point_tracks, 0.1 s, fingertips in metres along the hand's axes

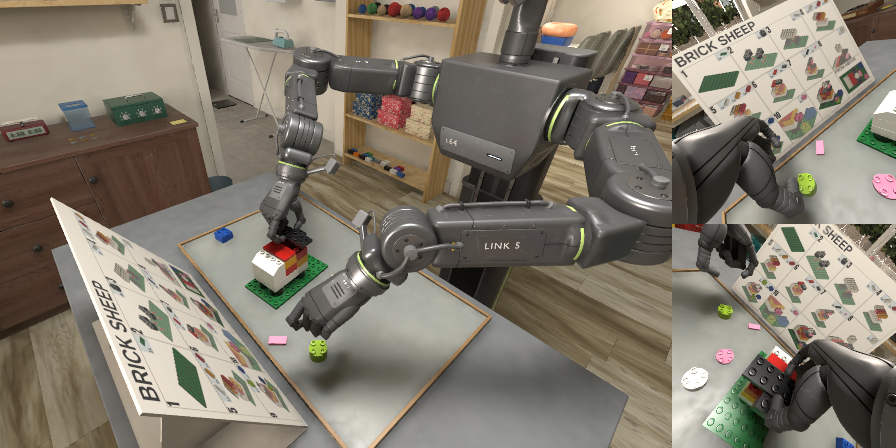R -94 24 686, 13 79 60, -62 53 -57, 18, tips 14 18 91, 14 59 92, 5 38 53, -9 36 47, -18 35 43. L -28 147 526, -16 63 76, 86 -30 43, 27, tips 13 -12 91, 13 -67 92, 6 -36 62, -9 -34 55, -18 -32 50. Base. Camera 535, 1 -81 -59
0: (274.9, 184.5, 0.614)
1: (295.1, 229.9, 0.697)
2: (282.2, 240.1, 0.675)
3 thumb: (0.014, 0.018, 0.091)
4 index: (0.014, 0.059, 0.092)
5 middle: (0.005, 0.038, 0.053)
6 ring: (-0.009, 0.036, 0.047)
7 little: (-0.018, 0.035, 0.043)
10: (328.5, 278.7, 0.434)
11: (330.2, 310.9, 0.536)
12: (303.6, 323.5, 0.516)
13 thumb: (0.013, -0.012, 0.091)
14 index: (0.013, -0.067, 0.092)
15 middle: (0.006, -0.036, 0.062)
16 ring: (-0.009, -0.034, 0.055)
17 little: (-0.018, -0.032, 0.050)
base: (0.000, 0.000, 0.000)

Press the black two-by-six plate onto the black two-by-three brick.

0: (275.0, 184.2, 0.614)
1: (295.8, 229.2, 0.697)
2: (281.6, 240.4, 0.674)
3 thumb: (0.014, 0.015, 0.091)
4 index: (0.014, 0.061, 0.092)
10: (328.6, 278.5, 0.434)
11: (330.3, 310.7, 0.536)
12: (303.7, 323.3, 0.516)
14 index: (0.013, -0.067, 0.091)
17 little: (-0.018, -0.032, 0.049)
